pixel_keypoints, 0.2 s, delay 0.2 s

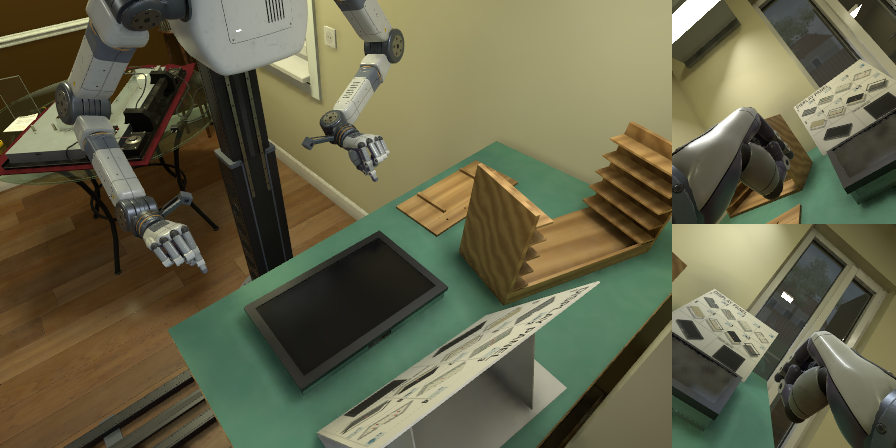R -266 88 828, 61 79 -5, 38 -35 -86, 0, tips 21 44 80, 18 47 124, 6 43 74, -10 40 66, -23 39 60. L 96 -115 1024, 43 89 -15, -25 27 93, 0, tips 21 -44 80, 18 -45 124, 6 -43 74, -10 -40 67, -22 -39 60. Base. Camera 763, -5 -74 -68

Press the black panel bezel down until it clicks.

done
